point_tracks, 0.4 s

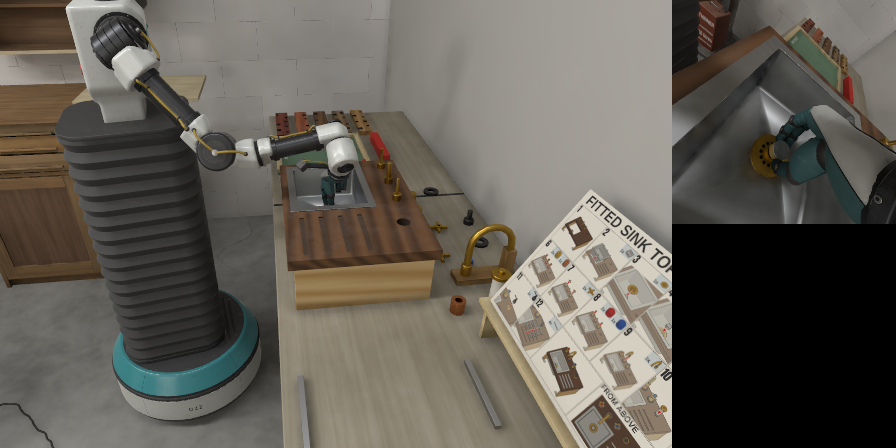R -19 -60 1389, -2 85 53, -17 -53 83, 22, tips 14 28 124, 24 66 125, 7 64 125, -10 43 56, -22 42 51. Base. Camera 786, 1 -84 -54
0: (328.7, 165.3, 1.325)
1: (329.5, 206.1, 1.371)
2: (327.2, 199.1, 1.406)
3: (0.014, 0.028, 0.124)
4: (0.024, 0.066, 0.125)
5: (0.007, 0.064, 0.125)
6: (-0.010, 0.043, 0.056)
7: (-0.022, 0.042, 0.051)
base: (0.000, 0.000, 0.000)

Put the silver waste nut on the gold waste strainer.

0: (328.3, 165.7, 1.325)
1: (325.1, 204.8, 1.380)
2: (330.9, 201.2, 1.398)
3: (0.015, 0.046, 0.119)
4: (0.022, 0.057, 0.123)
5: (0.006, 0.056, 0.122)
6: (-0.011, 0.043, 0.056)
7: (-0.021, 0.041, 0.051)
